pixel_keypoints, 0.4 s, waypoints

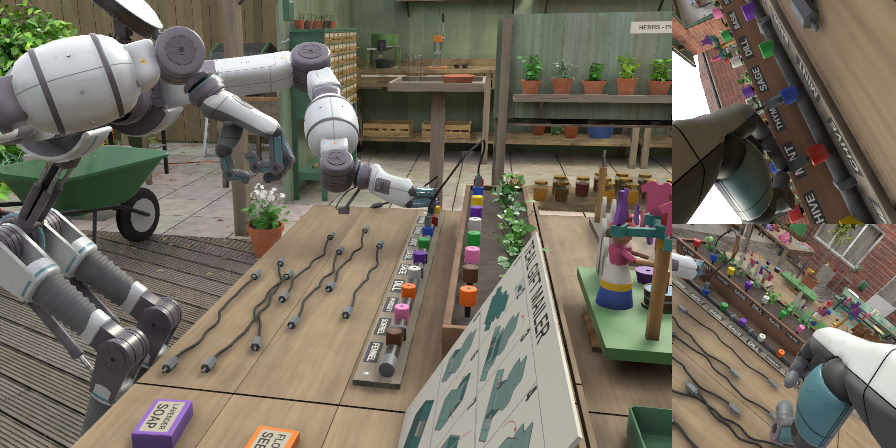R -141 -71 1181, 2 96 28, 100 0 -5, 10, tips 24 37 133, 26 80 135, 9 55 93. L 244 -65 1642, 90 7 44, -41 -25 88, 0, tips 24 -45 133, 27 -68 136, 9 -54 93. Base. Camera 499, -1 -96 -28

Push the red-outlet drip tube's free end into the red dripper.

R417338500411439500430439500t500499500i500500500m500500500 L556452500594458502600461498t501492497i502507497m500500499 B500500500
